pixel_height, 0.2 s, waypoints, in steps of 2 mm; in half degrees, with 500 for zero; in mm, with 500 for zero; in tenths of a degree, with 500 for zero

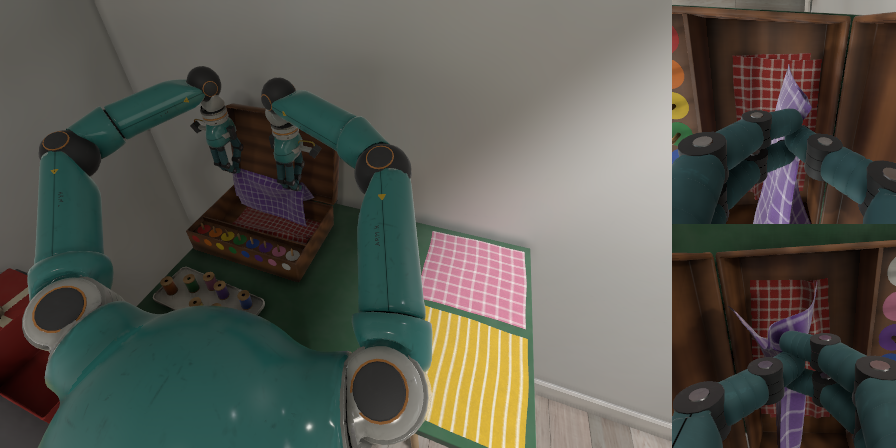R -117 508 708, 3 100 8, -38 8 -92, 0, tips 0 4 141, 12 6 146, -12 5 143. L -294 504 781, 3 100 8, 38 -9 92, 0, tips 0 9 143, 12 3 144, -12 1 145. Base. Camera 1479, -2 68 74, 100 3 0

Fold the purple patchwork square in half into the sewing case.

R300187471511500496500t500517488i500482490m500489494 L239172473504500498500t500480489i500514492m500516491 B500500500
